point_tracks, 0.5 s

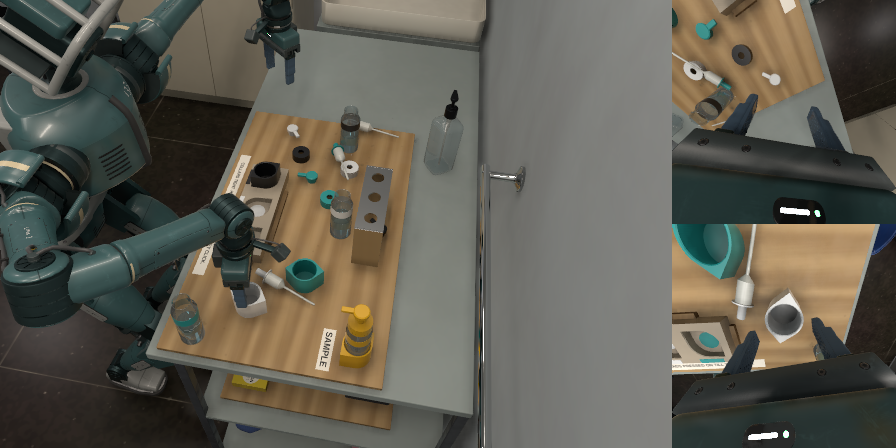R -182 119 1073, -3 63 77, 1 77 -63, 74. L -137 -375 1330, -3 63 77, -64 -61 47, 70. Base. Camera 1004, 3 -63 -78
0: (236.0, 246.7, 0.981)
1: (245.2, 263.6, 1.103)
2: (240.3, 303.8, 1.043)
10: (276.4, 25.0, 1.238)
11: (268.5, 61.2, 1.352)
12: (290.1, 78.7, 1.309)
base: (0.000, 0.000, 0.000)

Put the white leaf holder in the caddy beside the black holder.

0: (239.7, 262.4, 1.016)
1: (248.2, 276.6, 1.138)
2: (244.1, 316.4, 1.079)
10: (276.4, 25.1, 1.237)
11: (268.5, 61.3, 1.352)
12: (290.1, 78.8, 1.309)
